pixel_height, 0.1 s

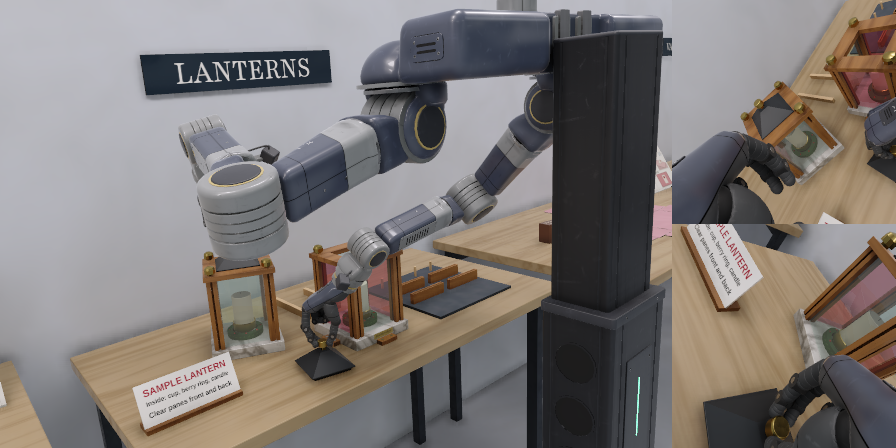R -71 525 1115, 0 100 0, -95 0 30, 14, tips 15 32 124, 24 61 125, 6 61 125, -10 40 64, -21 39 58. L -213 263 1003, 0 100 0, 11 0 -99, 33, tips 15 -22 124, 23 -71 125, 6 -71 125, -10 -40 66, -21 -39 60. Base. Camera 591, -2 23 97, 100 8 0

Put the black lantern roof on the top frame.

R322339065500500500486t502513496i499494498m500493498r500500497l501500498 L233243328500500500501t500500500i501500500r500500500l500500500 B500500500
